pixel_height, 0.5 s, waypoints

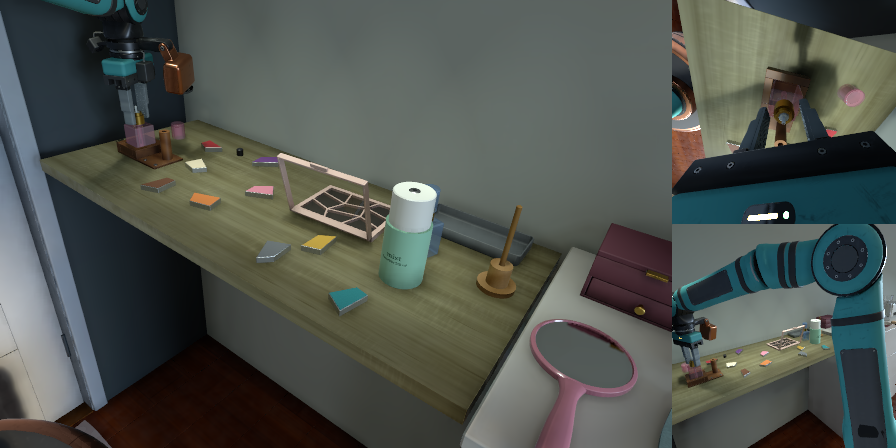R -405 324 967, 0 100 0, 18 0 98, 42. Camera 409, 3 50 86, 100 -7 0

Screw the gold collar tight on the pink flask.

R136115084500357501500
